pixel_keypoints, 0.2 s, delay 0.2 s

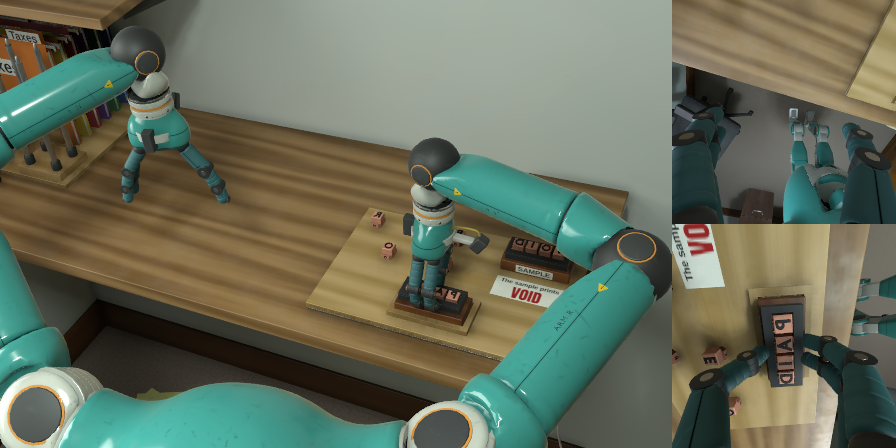R 150 101 1316, 6 78 62, -43 58 -69, 34, tips 0 -25 145, 12 26 146, -12 26 146. L -243 -49 1288, 9 77 64, 98 6 -21, 126, tips 0 75 145, 12 -74 147, -12 -74 147. Camera 1867, -9 -77 -64

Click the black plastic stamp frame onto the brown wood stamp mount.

R596518508601595504591619512t500534483i500471489m500472489 L322351500
